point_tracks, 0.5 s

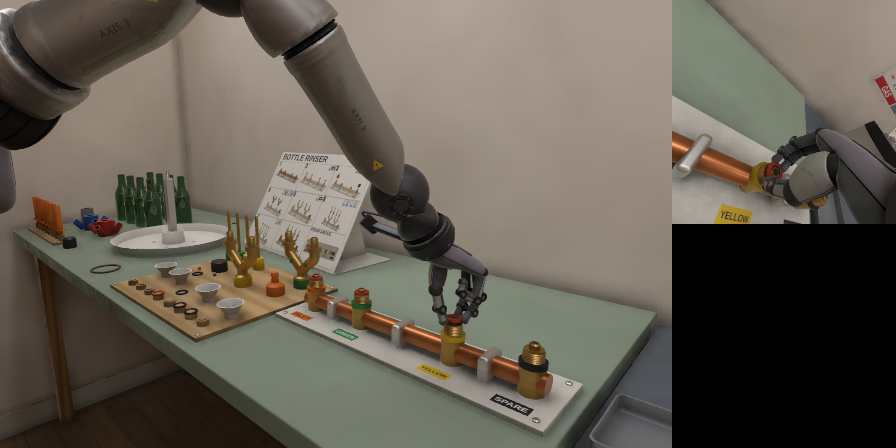R 162 124 618, 1 98 20, 92 -9 37, 16, tips 14 23 105, 20 52 105, 5 52 105, -8 36 47. Base. Camera 318, -1 -98 -20
0: (456.9, 228.2, 0.594)
1: (442.0, 315.8, 0.612)
2: (463.9, 311.5, 0.625)
3: (0.014, 0.023, 0.105)
4: (0.020, 0.052, 0.105)
5: (0.005, 0.052, 0.105)
6: (-0.008, 0.036, 0.047)
base: (0.000, 0.000, 0.000)

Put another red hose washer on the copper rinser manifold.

0: (457.0, 230.2, 0.594)
1: (440.6, 318.0, 0.611)
2: (464.8, 313.3, 0.626)
3: (0.013, 0.020, 0.105)
4: (0.020, 0.055, 0.105)
5: (0.005, 0.055, 0.105)
